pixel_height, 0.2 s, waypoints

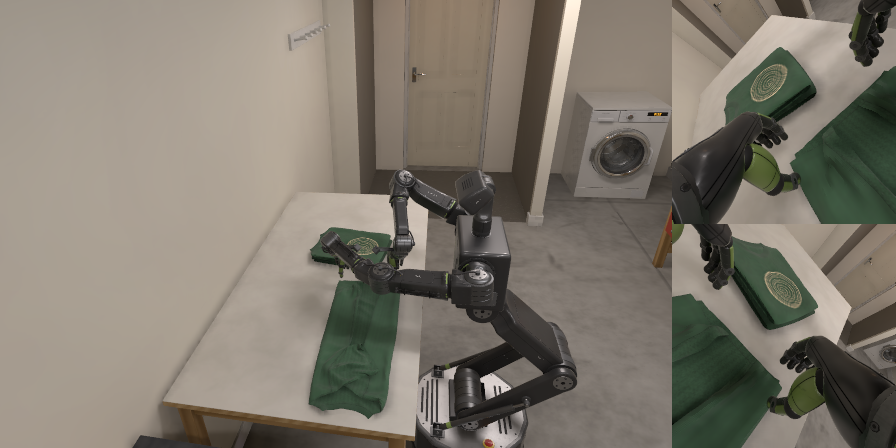R 173 1124 1566, 0 100 -4, -11 4 99, 54, tips 15 13 125, 21 81 126, 4 81 126, -13 81 121, -28 84 110. L -33 1127 1602, -2 100 -6, -31 -6 -95, 54, tips 15 -12 124, 21 -81 125, 4 -82 125, -12 -82 122, -28 -84 109. Base. Camera 1201, -3 49 87, 100 6 0

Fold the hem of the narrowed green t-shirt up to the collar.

R392274063499500500501t500500500i500500500m501500500r500500500l500500500 L343272061499499500501t500500500i500500500m500500500r500500500l500499500
